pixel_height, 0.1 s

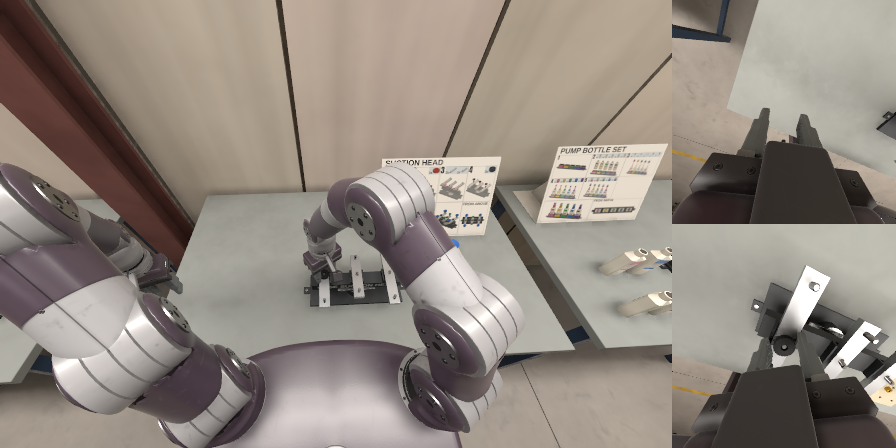R -35 663 344, 0 100 -1, 80 1 59, 38. L -429 594 259, 0 100 -1, 94 0 34, 40. Base. Camera 783, 0 78 63, 100 0 0

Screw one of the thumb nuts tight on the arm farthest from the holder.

R323272119500449501500 L167290189 B500500500
